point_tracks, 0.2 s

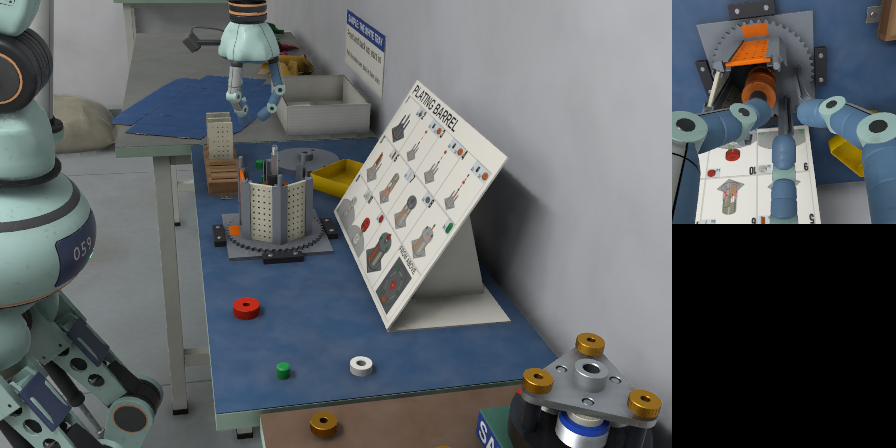R -141 -185 1193, -3 90 44, 41 -40 82, 22, tips 0 -19 146, 16 10 146, -16 9 147. Base. Camera 556, 3 -90 -43
0: (247.7, 38.2, 1.140)
1: (243.1, 114.8, 1.176)
2: (256.0, 108.0, 1.211)
3: (0.000, -0.019, 0.146)
4: (0.016, 0.010, 0.146)
5: (-0.016, 0.009, 0.147)
base: (0.000, 0.000, 0.000)

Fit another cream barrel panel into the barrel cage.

0: (241.4, 35.1, 1.187)
1: (236.1, 108.6, 1.224)
2: (250.1, 102.4, 1.257)
5: (-0.016, 0.010, 0.146)
